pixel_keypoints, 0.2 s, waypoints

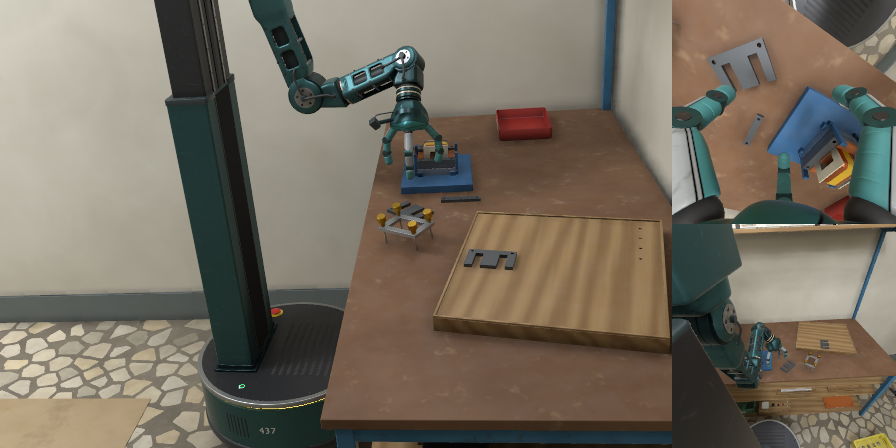R 187 -149 1892, 10 91 41, 16 -42 89, 122, tips 0 -69 152, 60 35 152, -60 35 152. Base. Camera 774, -10 -90 -42

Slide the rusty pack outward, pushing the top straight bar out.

R577321511584406510575376513t500500500i500500500m499500500 B500500500
